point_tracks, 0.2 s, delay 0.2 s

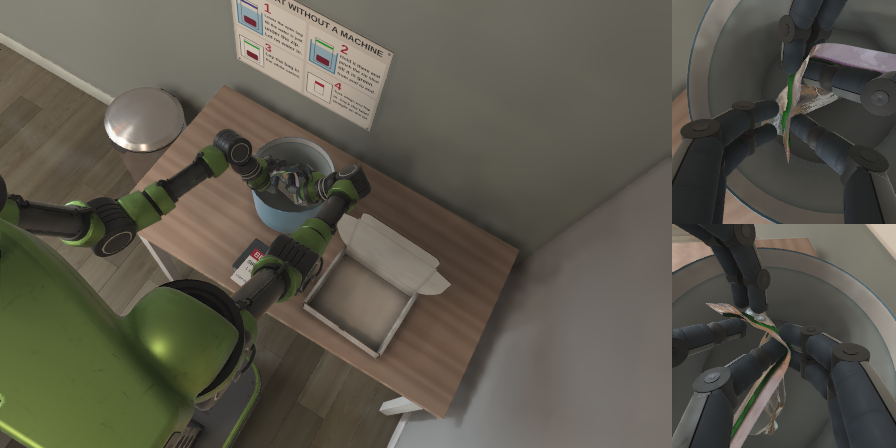R -123 -142 1451, -53 -38 76, 70 -70 13, 0, tips 0 -6 146, 12 5 147, -12 3 147. L -177 -143 1449, 25 -10 96, 28 96 3, 9, tips 0 14 145, 12 -13 146, -12 -13 146. Base. Camera 1481, 11 -38 -92
0: (313.1, 187.3, 1.360)
1: (290.0, 175.9, 1.450)
2: (294.9, 171.1, 1.453)
3: (0.000, -0.006, 0.146)
4: (0.012, 0.005, 0.147)
5: (-0.012, 0.003, 0.147)
10: (256.8, 173.7, 1.333)
11: (275.0, 178.1, 1.449)
12: (272.1, 168.3, 1.448)
13: (0.000, 0.014, 0.145)
14: (0.012, -0.013, 0.146)
15: (-0.012, -0.013, 0.146)
base: (0.000, 0.000, 0.000)

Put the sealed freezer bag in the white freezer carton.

0: (313.1, 184.9, 1.347)
1: (290.0, 173.3, 1.437)
2: (295.2, 168.4, 1.439)
3: (0.000, 0.016, 0.133)
4: (0.012, -0.015, 0.137)
5: (-0.012, -0.016, 0.137)
10: (253.0, 170.6, 1.320)
11: (272.7, 174.0, 1.435)
12: (269.5, 163.5, 1.433)
13: (0.000, 0.016, 0.145)
14: (0.012, -0.015, 0.146)
15: (-0.012, -0.014, 0.146)
